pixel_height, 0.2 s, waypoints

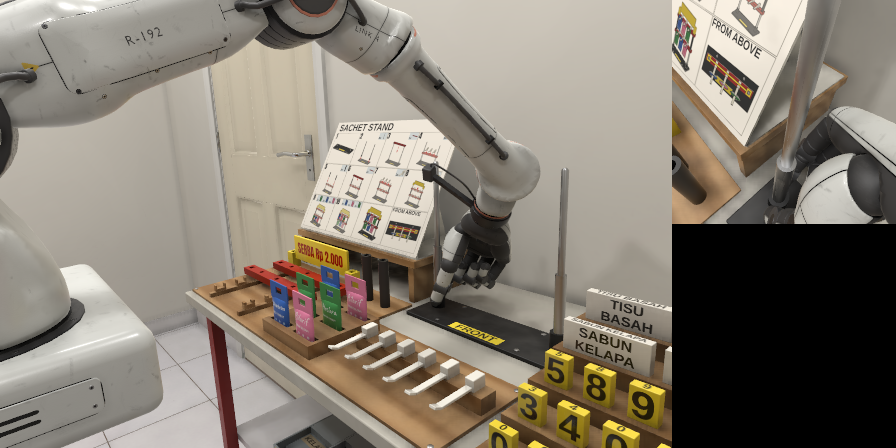R 177 349 871, -46 89 1, 43 21 88, 7, tips 21 46 176, 23 88 178, 9 62 100, -14 57 89, -30 56 80. Base. Camera 376, -1 22 97, 100 7 0

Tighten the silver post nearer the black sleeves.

R439293028500510500493t504528490i504472489m500500497r500500496l501501497 B500500500
